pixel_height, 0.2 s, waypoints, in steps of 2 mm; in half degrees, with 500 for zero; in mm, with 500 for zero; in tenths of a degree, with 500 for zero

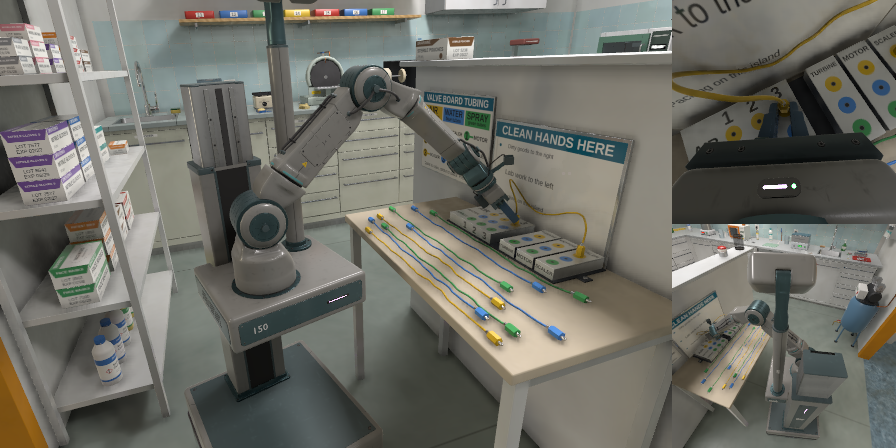R 477 428 1061, 65 75 -5, -8 0 -100, 16. Base. Camera 1193, -2 37 93, 100 5 0

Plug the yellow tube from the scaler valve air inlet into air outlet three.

R511221374500500502484 B500500500
